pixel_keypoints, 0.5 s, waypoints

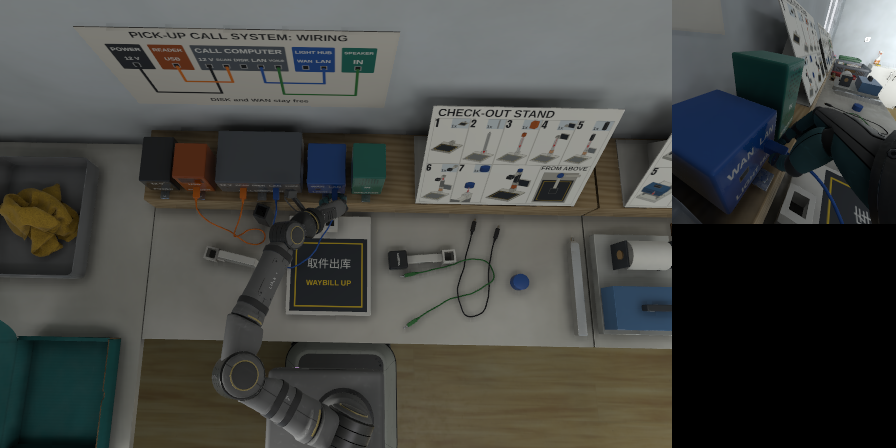R -4 -71 1224, 0 -42 91, 100 -6 -3, 5, tips 12 27 103, 13 52 106, 6 38 52. Base. Camera 1314, 0 -22 -98

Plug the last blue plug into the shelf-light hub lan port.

R509497464501467468515465467t501491501i500507500m500498506 B500501500
